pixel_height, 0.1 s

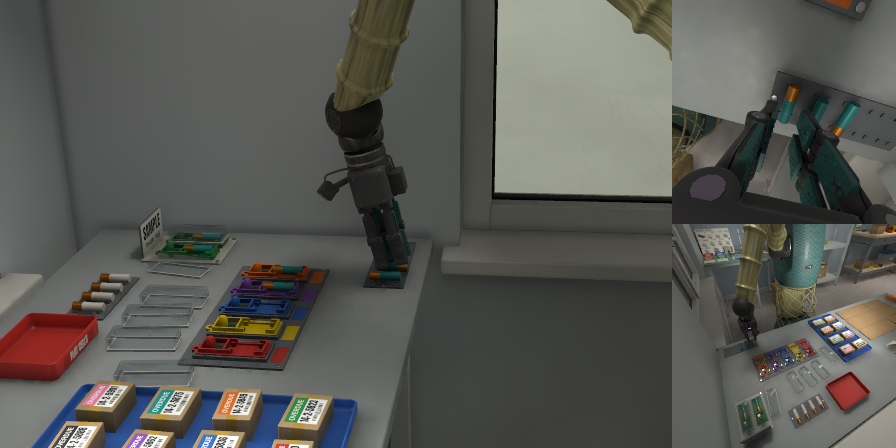R 64 601 1474, 22 97 -4, 18 0 98, 23. Base. Camera 655, -1 35 94, 100 4 0

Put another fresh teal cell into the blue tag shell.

R390254048500500500500 B500500500
